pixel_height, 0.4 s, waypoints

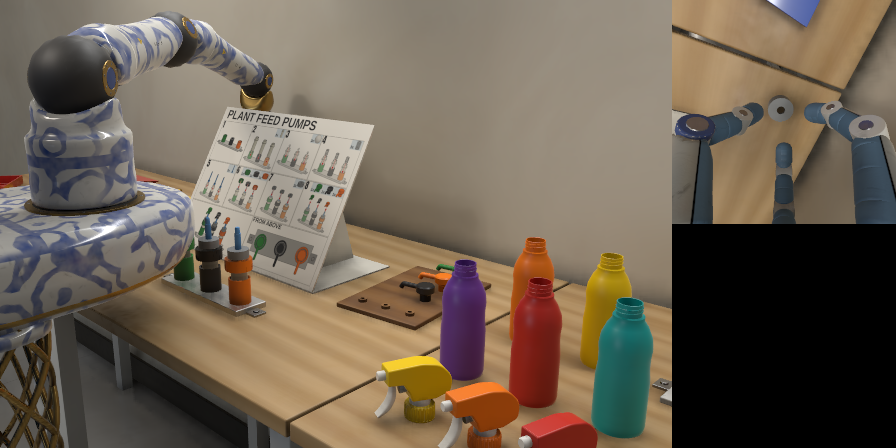R -177 366 1650, -1 99 17, 82 -9 57, 45, tips 0 -31 147, 26 15 147, -26 15 146. Base. Camera 435, 0 27 96, 100 1 0

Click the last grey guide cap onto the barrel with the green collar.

R264206019500512503499t500500500i500500500m500500500 B500500500
